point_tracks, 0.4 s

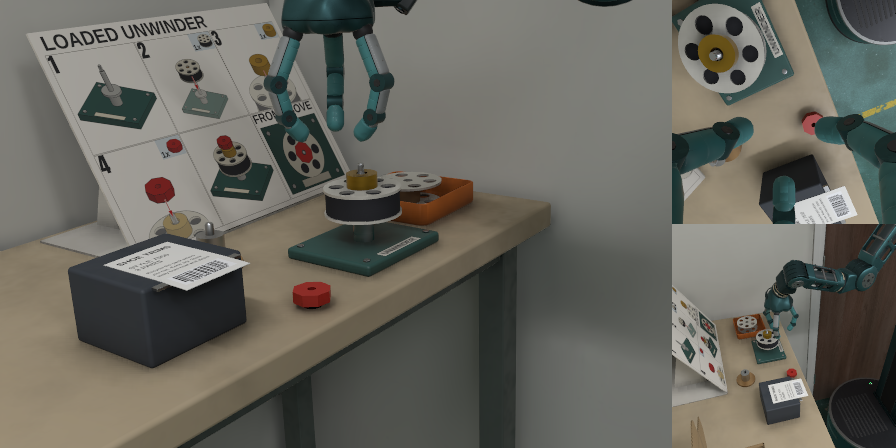R -4 -103 907, 3 96 28, -7 28 -96, 54, tips 0 -35 153, 31 18 153, -31 18 152. Base. Camera 346, -5 -95 -30
0: (327.4, 2.0, 0.873)
1: (334.2, 116.5, 0.942)
2: (328.6, 128.7, 0.871)
3: (0.000, -0.035, 0.153)
4: (0.031, 0.018, 0.153)
5: (-0.031, 0.018, 0.152)
base: (0.000, 0.000, 0.000)

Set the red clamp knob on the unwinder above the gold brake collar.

0: (306.4, 30.2, 0.829)
1: (305.1, 148.1, 0.898)
2: (321.4, 163.2, 0.828)
3: (0.000, -0.036, 0.153)
